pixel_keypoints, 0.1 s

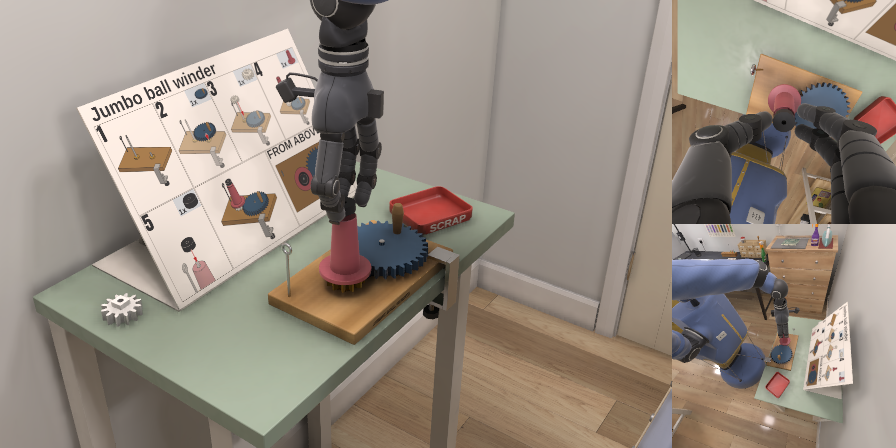R 10 -33 1019, 1 86 50, 38 -47 80, 31, tips 0 -27 176, 15 27 178, -15 26 178. Base. Camera 651, -1 -86 -51

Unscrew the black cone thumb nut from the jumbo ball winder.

R506333497491471502521450494t500500500i500500500m500501500 B500500500
